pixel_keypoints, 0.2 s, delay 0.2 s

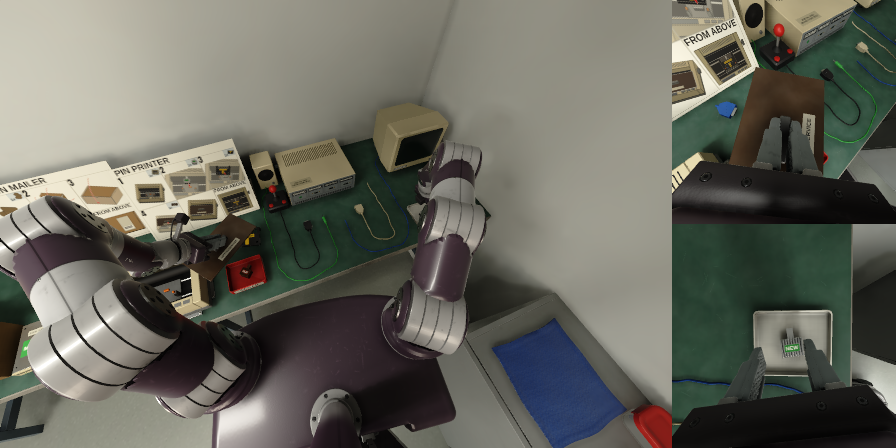R 370 -78 983, 29 35 89, 50 74 -45, 50. L -370 52 764, 34 -14 93, 88 40 -26, 13. Base. Camera 1734, 0 -52 -85

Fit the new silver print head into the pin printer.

R591452510584463509595481509 L348536499385525502380521497 B500500500
